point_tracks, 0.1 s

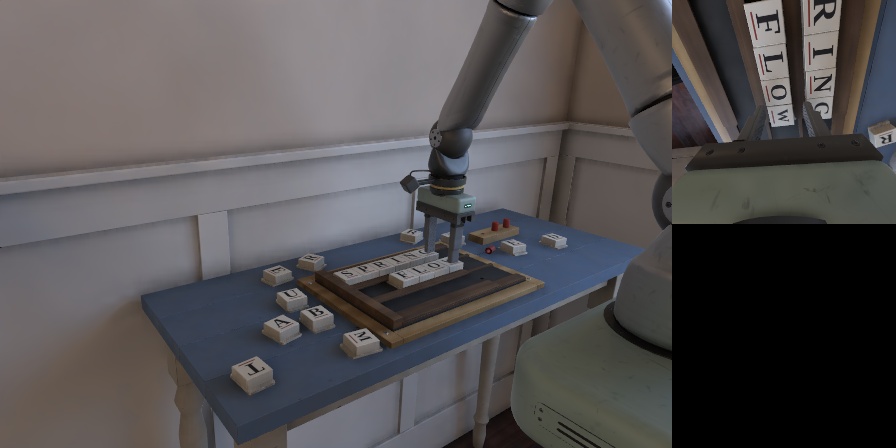R 206 53 980, -1 95 31, -54 -27 80, 54. Base. Camera 1212, 1 -95 -31
0: (445.1, 190.8, 0.942)
1: (453.9, 256.2, 0.950)
2: (427.3, 244.4, 1.009)
base: (0.000, 0.000, 0.000)

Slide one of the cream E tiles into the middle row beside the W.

0: (424.5, 185.5, 0.937)
1: (430.7, 251.9, 0.942)
2: (410.5, 239.3, 1.006)
